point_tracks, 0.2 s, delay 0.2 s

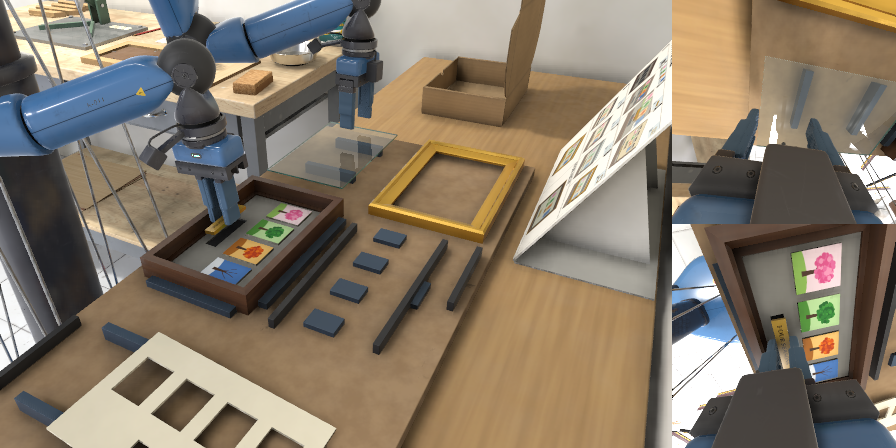R -171 -17 860, 12 85 52, 87 16 -46, 17. L 40 -215 1125, -2 87 49, -47 42 -78, 69. Base. Camera 515, -2 -84 -55
0: (204.5, 139.3, 0.798)
1: (213.9, 210.0, 0.869)
2: (232.9, 213.6, 0.852)
10: (357.5, 54.7, 1.067)
11: (345.1, 122.1, 1.091)
12: (364.7, 109.9, 1.160)
base: (0.000, 0.000, 0.000)

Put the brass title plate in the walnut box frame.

0: (205.6, 146.5, 0.804)
1: (216.6, 216.5, 0.873)
2: (232.2, 219.5, 0.859)
10: (357.6, 54.8, 1.067)
11: (345.2, 122.2, 1.091)
12: (364.8, 109.9, 1.160)
